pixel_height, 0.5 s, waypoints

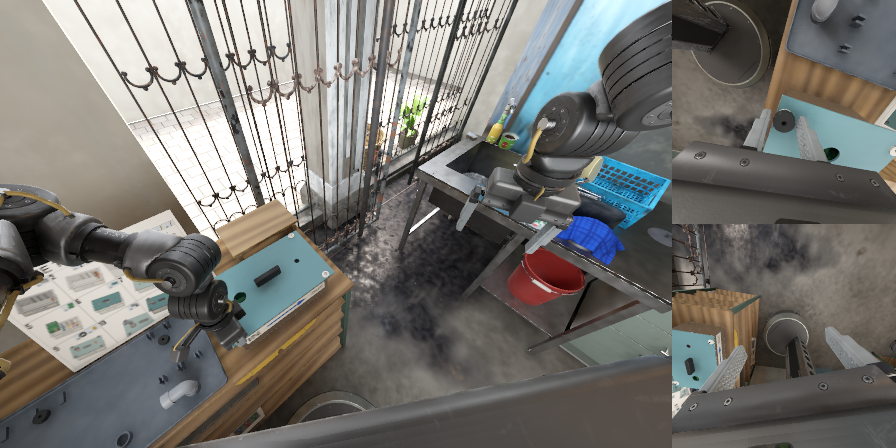R 300 338 278, 0 100 0, 89 0 -45, 110. L -247 612 181, 0 100 0, -71 0 70, 36. Base. Camera 769, 0 74 67, 100 0 0

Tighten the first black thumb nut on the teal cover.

R494233431 L236333157500563500464 B500500500
